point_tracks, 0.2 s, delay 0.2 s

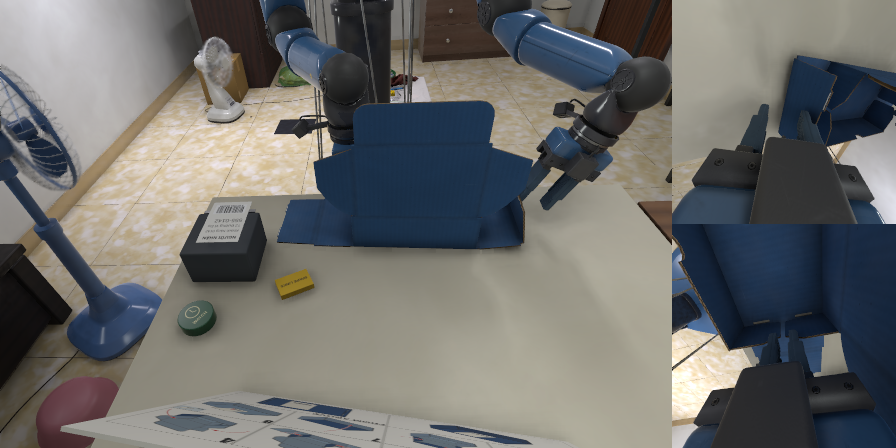R 32 -59 752, 8 76 65, -11 65 -75, 16. L 365 -51 709, -32 68 66, -94 -31 -14, 43. Base. Camera 1323, -8 -75 -65
0: (347.5, 136.8, 0.674)
1: (352.0, 187.1, 0.765)
2: (350.5, 198.0, 0.739)
10: (583.1, 142.0, 0.630)
11: (519.2, 189.8, 0.705)
12: (549.0, 200.9, 0.713)
base: (0.000, 0.000, 0.000)

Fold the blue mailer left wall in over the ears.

0: (347.2, 143.6, 0.681)
1: (351.6, 191.8, 0.774)
2: (349.9, 203.9, 0.745)
10: (575.4, 146.1, 0.634)
11: (497.8, 181.2, 0.695)
12: (534.9, 205.2, 0.720)
base: (0.000, 0.000, 0.001)
